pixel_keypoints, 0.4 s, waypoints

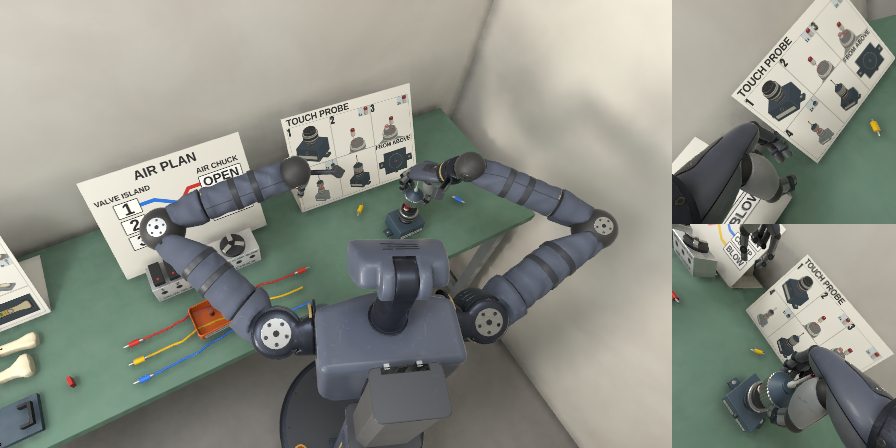R 223 -81 1260, -5 54 84, -76 -57 32, 49, tips 15 17 124, 21 81 126, 3 79 125, -13 74 122, -28 76 109. L -97 -100 1223, -5 54 84, 9 84 -53, 23, tips 15 -28 124, 23 -65 126, 6 -66 126, -10 -41 66, -21 -39 60. Base. Camera 1170, 5 -54 -84

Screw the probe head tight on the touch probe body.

R585420511583469512569453508t502522496i499485498m500492498r500500500l500500500 L463401500464452502463437498t500500500i500500500m500500500r500500500l500500500 B500500500
